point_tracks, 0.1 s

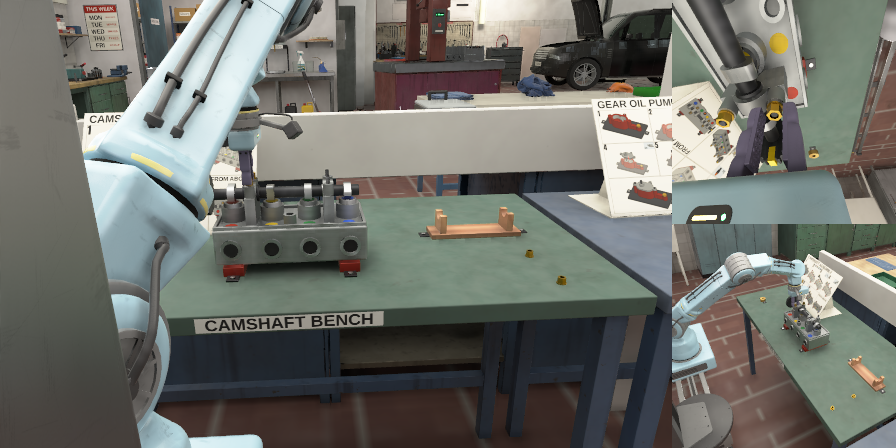R -159 -83 879, 3 94 34, 3 34 -94, 20. Base. Camera 395, -2 -94 -34
0: (239.3, 108.1, 0.838)
1: (247.5, 173.8, 0.898)
2: (244.3, 179.4, 0.860)
base: (0.000, 0.000, 0.000)

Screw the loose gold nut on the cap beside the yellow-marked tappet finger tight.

0: (242.4, 107.9, 0.840)
1: (245.5, 174.1, 0.897)
2: (252.0, 178.7, 0.863)
